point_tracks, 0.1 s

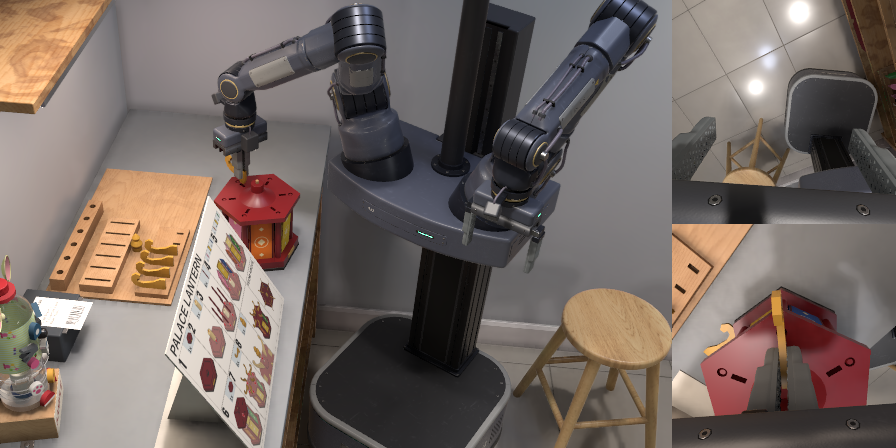R -208 -115 1927, -5 78 62, 75 -38 54, 5. L 286 48 1551, -5 78 62, -82 -39 43, 110. Base. Camera 1292, 5 -78 -62
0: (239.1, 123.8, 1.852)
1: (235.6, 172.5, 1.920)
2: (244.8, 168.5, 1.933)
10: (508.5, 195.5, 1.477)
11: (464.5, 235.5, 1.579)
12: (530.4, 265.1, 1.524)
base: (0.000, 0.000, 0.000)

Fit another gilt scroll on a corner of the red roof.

0: (238.9, 124.2, 1.852)
1: (236.3, 172.5, 1.921)
2: (243.7, 169.3, 1.932)
10: (508.4, 195.7, 1.477)
11: (464.5, 235.7, 1.579)
12: (530.4, 265.2, 1.523)
